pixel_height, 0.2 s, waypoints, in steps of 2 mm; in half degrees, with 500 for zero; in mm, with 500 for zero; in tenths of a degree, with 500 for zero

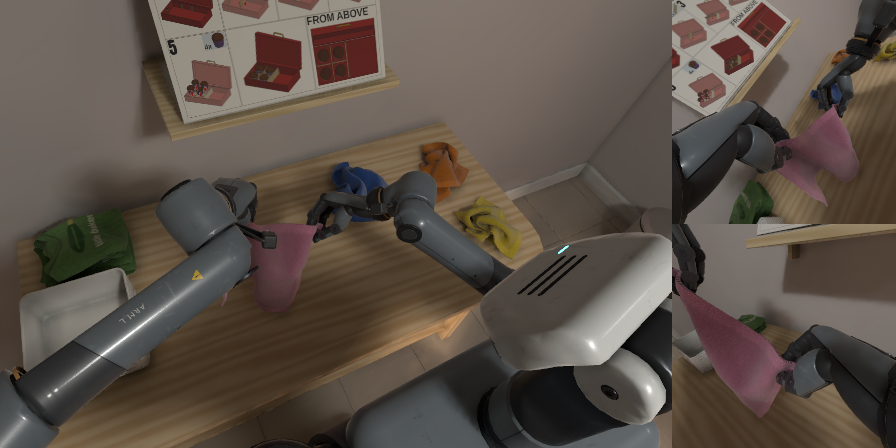R 33 751 506, -50 76 -42, -63 1 77, 0, tips 16 44 121, 24 56 124, 6 56 124, -13 52 121. L -95 627 432, 0 100 6, -12 6 -99, 0, tips 17 -44 121, 24 -57 124, 6 -56 124, -13 -52 121. Base. Camera 1757, 8 81 58, 100 -10 0

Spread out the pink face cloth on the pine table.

R319234507507503491500t506529484i498480491m500491496r500500500 L240233560499490500500t505471484i498519492m500511495r500500500 B500500500
